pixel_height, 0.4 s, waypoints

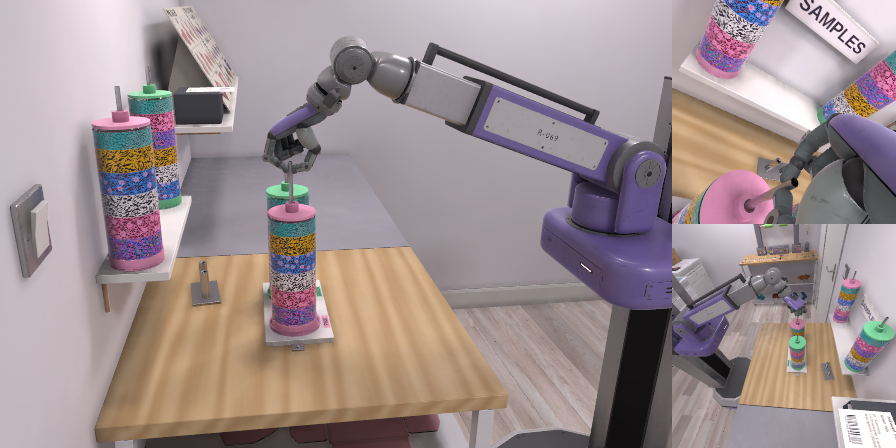R -81 296 1079, 3 100 0, -98 2 22, 0, tips 18 38 104, 20 56 103, 7 33 70, -8 29 64, -17 31 57. Base. Camera 611, 0 34 94, 100 0 0

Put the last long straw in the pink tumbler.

R291194276500500500500t501501499i500499499m500500500r500500498l501500501 B500500500
